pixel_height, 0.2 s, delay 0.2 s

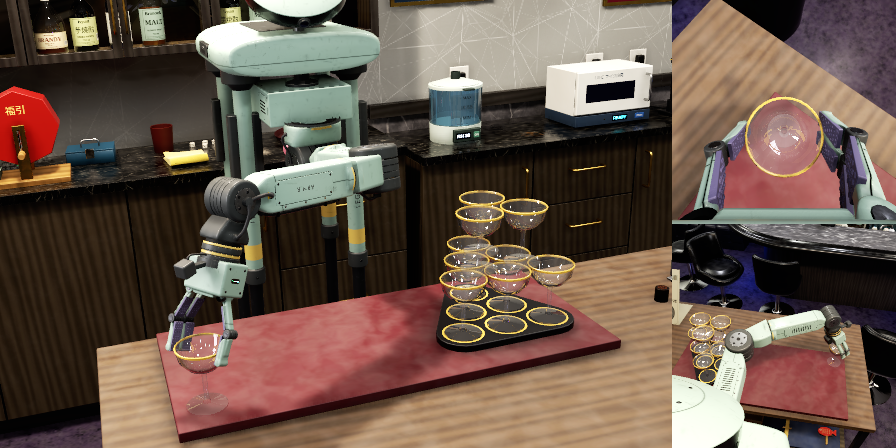R -243 594 1110, -25 91 -34, -81 0 59, 83. Base. Camera 714, -2 33 94, 100 5 0

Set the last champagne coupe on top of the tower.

R199348123500500500495 B500500500
